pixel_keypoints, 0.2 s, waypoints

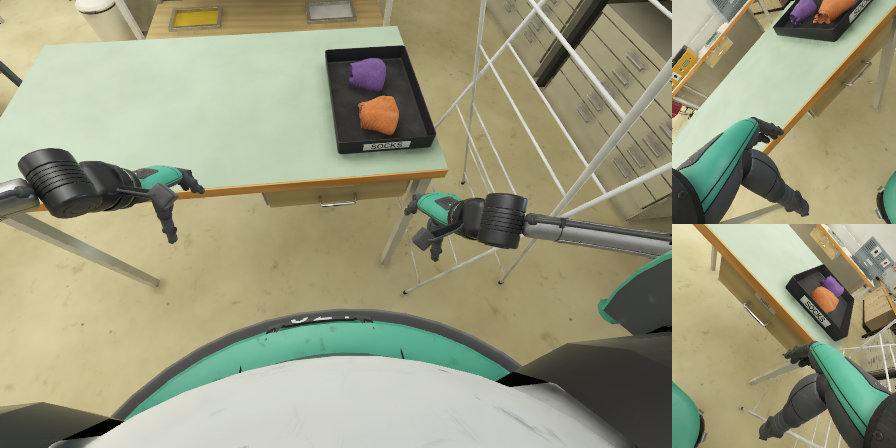R 183 17 596, 2 52 85, -30 -81 51, 96, tips 15 -12 123, 21 106 124, 4 106 126, -13 107 121, -28 105 102. L -293 -24 545, -2 55 84, -14 83 -55, 96, tips 15 12 123, 21 -105 124, 4 -107 125, -13 -107 122, -28 -104 102. Base. Head -6 60. Camera 1365, 0 -45 -89

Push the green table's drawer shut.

done
